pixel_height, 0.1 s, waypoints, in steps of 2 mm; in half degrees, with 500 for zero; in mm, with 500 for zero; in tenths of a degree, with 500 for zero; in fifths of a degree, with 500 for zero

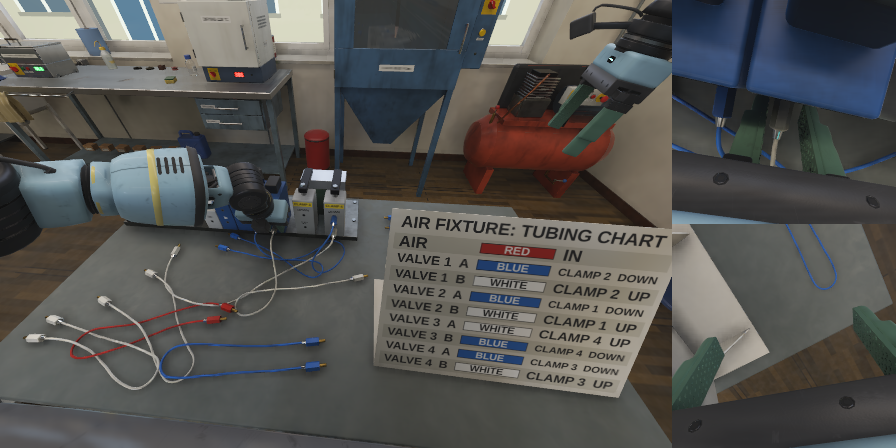R 408 180 419, -16 98 7, 39 0 92, 110. L -166 456 460, 3 91 40, 100 0 -8, 27. Base. Head 5 44. Camera 1370, 0 69 72, 100 0 0

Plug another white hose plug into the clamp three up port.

R565132595 L273225462500500500500 B499500500 E505496
